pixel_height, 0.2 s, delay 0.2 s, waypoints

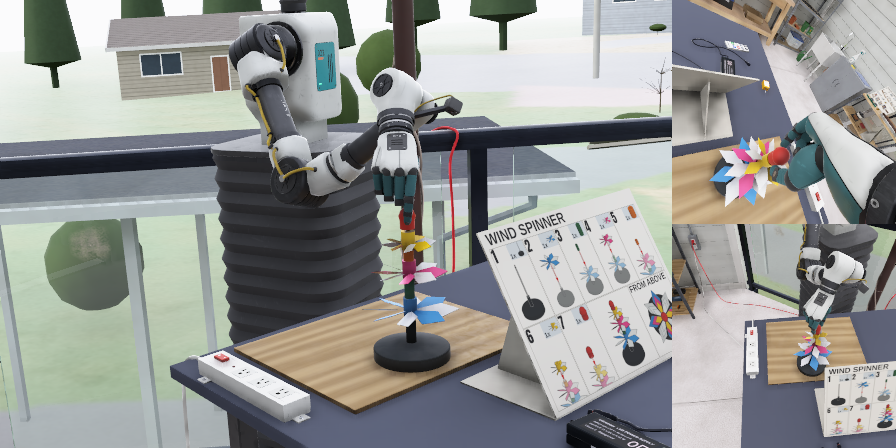R 103 323 1369, 0 100 0, -8 0 -100, 18, tips 16 23 124, 15 70 125, 6 44 69, -10 40 60, -21 39 54. Base. Camera 595, -1 24 97, 100 6 0

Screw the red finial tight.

R405213272499408500501t499500500i500500500m500499503r500501505l500500502 B500500500
